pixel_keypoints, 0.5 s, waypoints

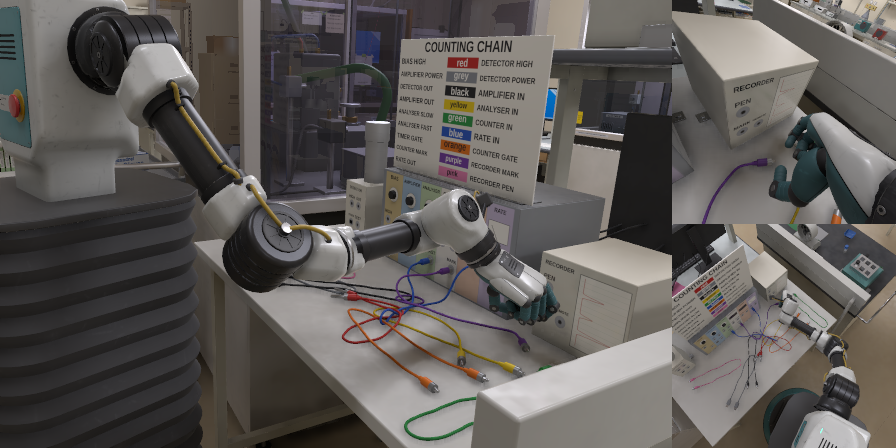R 310 158 957, 16 83 53, 86 15 -49, 16, tips 17 25 106, 17 69 107, 6 44 74, -10 40 66, -21 39 60. Base. Camera 1266, 3 -96 -27

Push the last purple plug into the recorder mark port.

R698573512673661494696663512t500500500i500501500m500500499l500500500 B500500500
